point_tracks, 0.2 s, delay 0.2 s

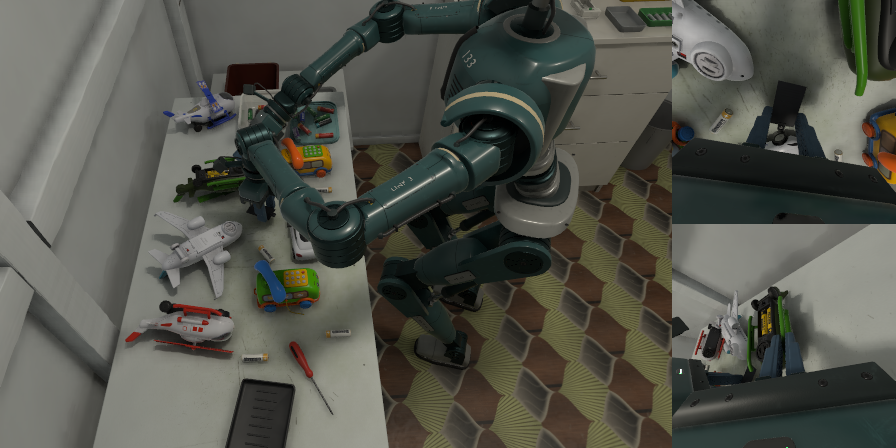R -235 -167 1133, -68 73 6, -29 -35 89, 6. L -160 -32 1075, -1 62 79, 36 -73 58, 33. Base. Camera 1614, 0 -62 -79
0: (271.5, 117.2, 1.125)
1: (238.8, 155.3, 1.121)
2: (237.7, 152.9, 1.145)
10: (259.0, 172.3, 0.980)
11: (270.4, 200.8, 1.090)
12: (260.0, 217.3, 1.059)
base: (0.000, 0.000, 0.000)

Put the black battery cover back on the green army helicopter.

0: (271.5, 117.2, 1.125)
1: (238.7, 155.0, 1.124)
2: (237.9, 153.2, 1.142)
10: (252.5, 146.9, 0.933)
11: (261.8, 184.4, 1.033)
12: (257.8, 190.7, 1.022)
